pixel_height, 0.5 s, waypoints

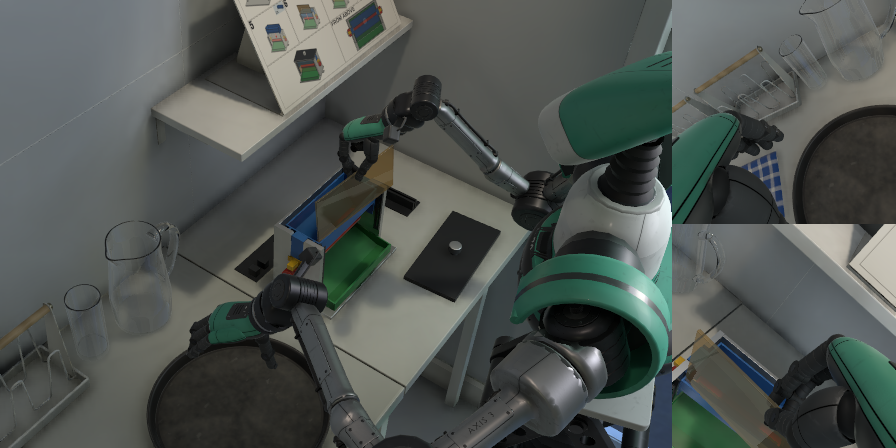R 101 1077 1267, -3 100 -6, -90 -1 44, 0, tips 18 39 124, 22 53 125, 6 49 122, -10 43 56, -22 42 50. L -91 1116 864, 0 100 0, 94 0 -33, 96, tips 15 12 123, 21 -106 124, 4 -106 125, -13 -107 122, -28 -104 102. Base. Camera 1360, 4 69 72, 100 -6 0

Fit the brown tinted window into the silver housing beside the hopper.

R353175277500500500500t500537480i497481491m499485490r500500500l500499501 L236350244 B500500500
